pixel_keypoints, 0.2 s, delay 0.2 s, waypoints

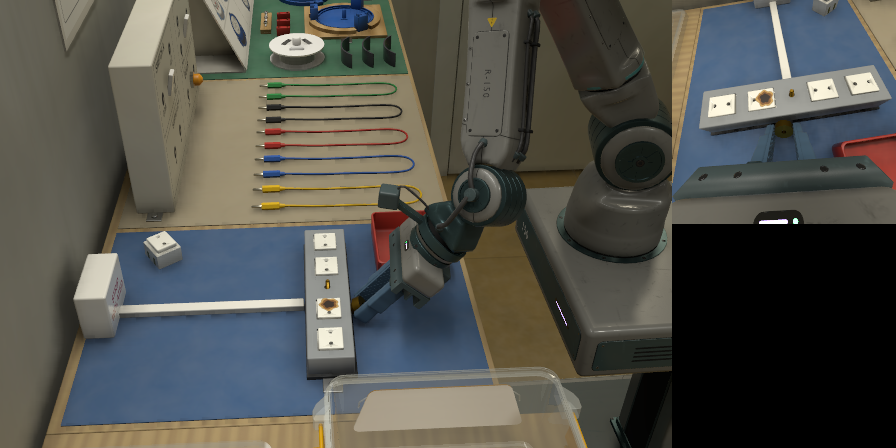R 39 104 1032, -63 61 48, 3 -59 80, 25. Base. Camera 718, -1 -80 -60

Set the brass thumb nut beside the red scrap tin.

R590526493530618506530602487 B500500500
